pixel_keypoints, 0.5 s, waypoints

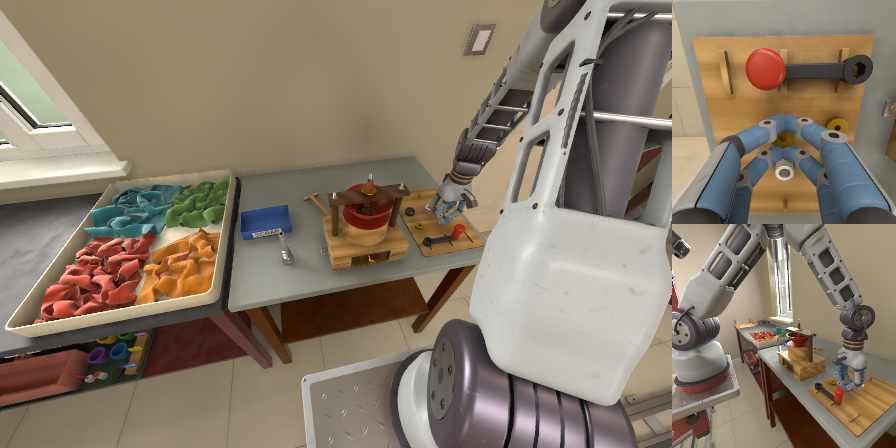R 348 -24 754, 0 69 73, -98 16 -15, 0, tips 20 -2 145, 18 3 146, -18 2 145, -18 -4 146. Camera 582, 0 -68 -73

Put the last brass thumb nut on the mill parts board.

R615454524605495522599495522t499511494i500482490m500485492r500517491
